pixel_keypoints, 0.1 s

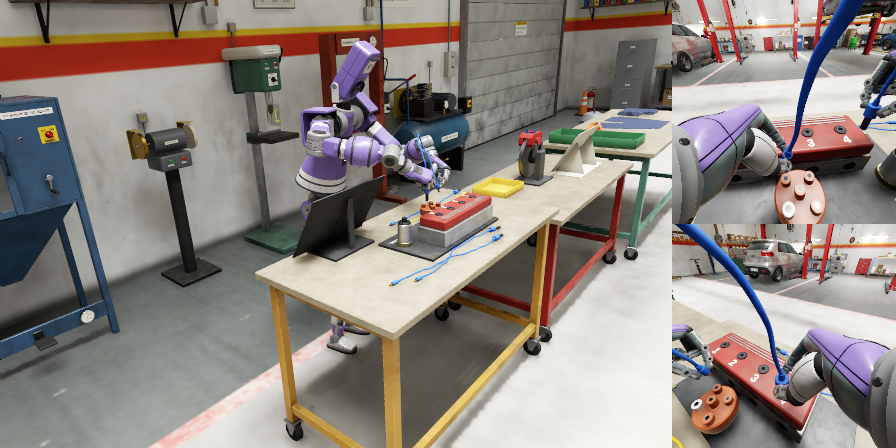R 365 -144 1902, 30 60 74, 90 8 -43, 7, tips 14 31 124, 15 61 125, 7 45 63, -10 38 59. L 444 -168 2064, -19 98 -12, -84 -9 54, 1, tips 11 -35 124, 17 -58 125, 7 -44 65, -10 -38 59. Base. Camera 791, -7 -93 -35

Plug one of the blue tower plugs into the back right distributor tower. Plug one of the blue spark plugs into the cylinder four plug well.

R584416498587445498590445501t503520493i503481493m500500500r500500500 L604409494596447491598447494t506479492i502520491m500500500r500500500 B500500500
